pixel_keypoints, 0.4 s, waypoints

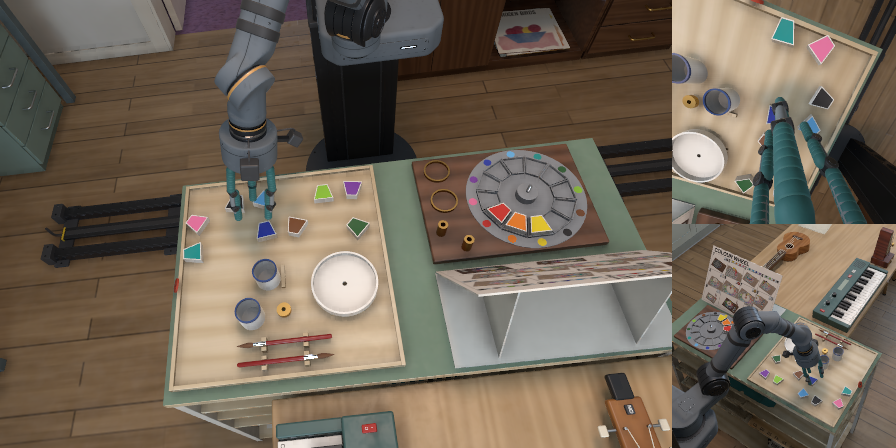R -171 -34 947, -9 64 76, -92 -34 18, 54. Base. Camera 880, -7 -50 -87

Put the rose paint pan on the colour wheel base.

R352419541378488537342485519
